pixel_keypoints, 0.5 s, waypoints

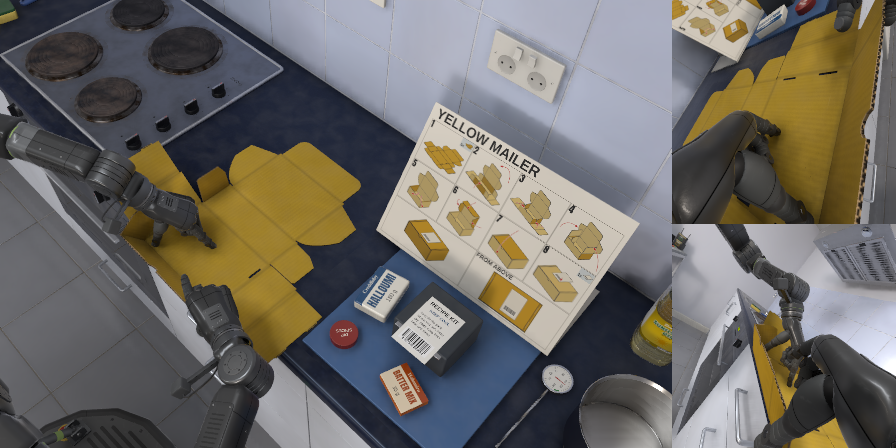R -255 154 1196, -31 5 95, -39 -92 -8, 72, tips 15 -12 123, 15 106 123, 6 44 74, -10 40 66, -21 39 59. L -314 41 1343, 0 60 80, -100 -3 2, 73, tips 15 14 122, 15 -105 124, 6 -44 74, -10 -40 66, -21 -39 59. Base. Camera 1108, 1 -61 -80

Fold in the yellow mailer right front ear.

R370630502373655502353589502t500501500i501501500m500500500r500500500l501500500 L338478504330530504367532504t501495501i501500500m500500500r500500500l500500500 B500500500
